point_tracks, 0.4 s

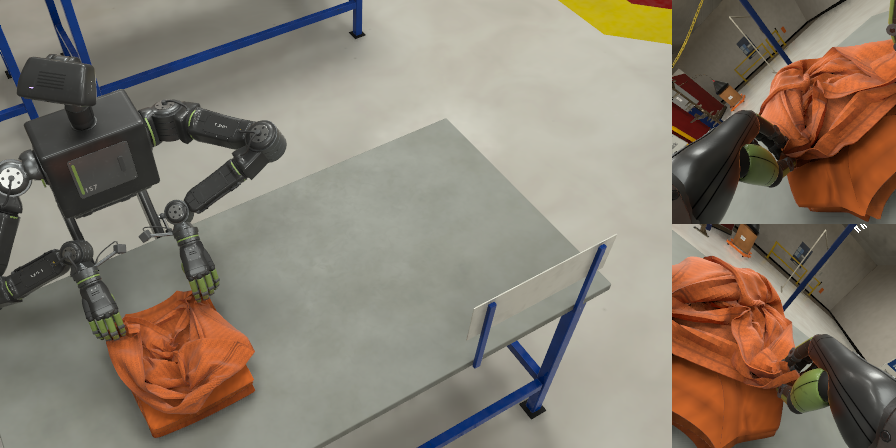R -553 271 1906, 18 82 54, 47 41 -78, 3, tips 13 43 121, 21 60 125, 3 61 124, -13 57 122, -28 58 109. L -360 186 1977, 13 84 53, -36 -46 81, 2, tips 19 -42 123, 22 -60 126, 4 -58 124, -12 -53 121, -28 -54 109. Base. Camera 1721, -1 -64 -77
0: (101.0, 292.9, 1.842)
1: (116.5, 327.0, 1.915)
2: (118.6, 331.7, 1.897)
3: (0.013, 0.043, 0.121)
4: (0.021, 0.060, 0.125)
5: (0.003, 0.061, 0.124)
6: (-0.013, 0.057, 0.122)
7: (-0.028, 0.058, 0.109)
10: (187.7, 256.5, 1.913)
11: (197.7, 291.2, 1.985)
12: (199.5, 295.7, 1.968)
13: (0.019, -0.042, 0.123)
14: (0.022, -0.060, 0.126)
15: (0.004, -0.058, 0.124)
16: (-0.012, -0.053, 0.121)
17: (-0.028, -0.054, 0.109)
base: (0.000, 0.000, 0.000)

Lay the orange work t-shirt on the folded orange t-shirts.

0: (101.4, 293.8, 1.848)
1: (116.1, 326.5, 1.926)
2: (118.2, 330.9, 1.911)
3: (0.017, 0.056, 0.116)
4: (0.021, 0.049, 0.121)
5: (0.004, 0.056, 0.122)
10: (187.2, 257.5, 1.920)
11: (196.6, 290.6, 1.997)
12: (198.3, 295.0, 1.981)
13: (0.018, -0.060, 0.115)
14: (0.021, -0.045, 0.121)
15: (0.004, -0.053, 0.122)
16: (-0.012, -0.052, 0.121)
